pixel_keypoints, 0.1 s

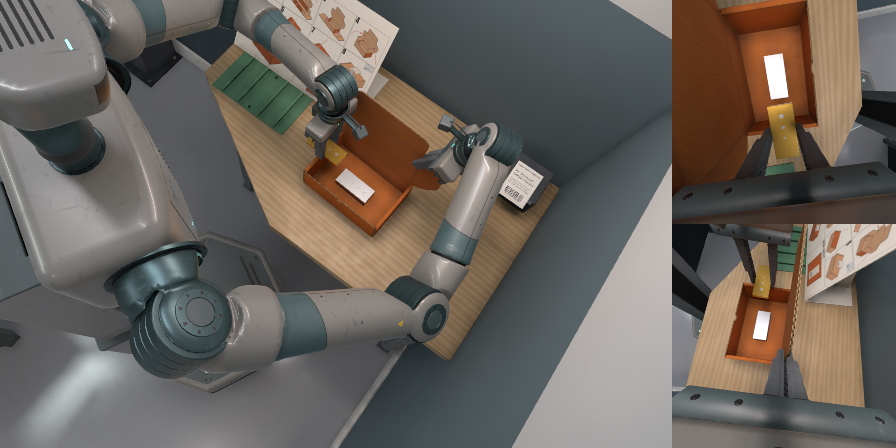R 196 -143 1153, -40 1 92, 64 -72 28, 2. L -22 -193 1228, -9 30 95, -63 72 -28, 44. Base. Camera 2099, 8 -29 -95

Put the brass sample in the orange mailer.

R614397499581411500584404498 L518376493506420495519397493 B500500500
